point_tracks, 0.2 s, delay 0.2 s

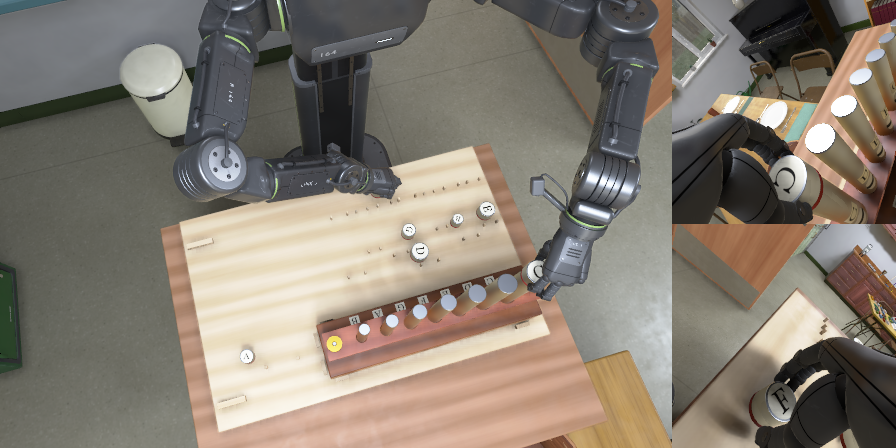R 99 -83 1193, 1 33 94, 96 -26 8, 40, tips 13 13 104, 20 65 106, 5 66 105, -8 34 55, -17 33 50. L 337 83 838, -1 33 94, 25 -91 33, 36, tips 13 -13 104, 20 -62 105, 5 -61 105, -9 -36 47, -18 -35 42. Base. Camera 1133, -1 -33 -94
0: (380.8, 165.6, 1.080)
1: (364.8, 191.0, 1.191)
2: (388.9, 184.6, 1.195)
3: (0.013, 0.013, 0.104)
4: (0.020, 0.065, 0.106)
5: (0.005, 0.066, 0.105)
6: (-0.008, 0.034, 0.055)
7: (-0.017, 0.033, 0.050)
10: (570.2, 253.0, 0.724)
11: (539.2, 257.3, 0.847)
12: (535.4, 288.8, 0.829)
13: (0.013, -0.013, 0.104)
14: (0.020, -0.062, 0.105)
15: (0.005, -0.061, 0.105)
16: (-0.009, -0.036, 0.047)
17: (-0.018, -0.035, 0.042)
base: (0.000, 0.000, 0.000)

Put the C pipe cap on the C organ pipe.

0: (381.2, 166.2, 1.080)
1: (367.9, 190.8, 1.191)
2: (386.5, 185.8, 1.195)
3: (0.013, 0.020, 0.105)
4: (0.020, 0.057, 0.106)
5: (0.005, 0.058, 0.105)
6: (-0.008, 0.034, 0.056)
10: (571.7, 254.4, 0.726)
11: (540.8, 256.4, 0.849)
12: (536.5, 291.5, 0.829)
13: (0.013, -0.011, 0.104)
14: (0.021, -0.066, 0.105)
15: (0.006, -0.065, 0.105)
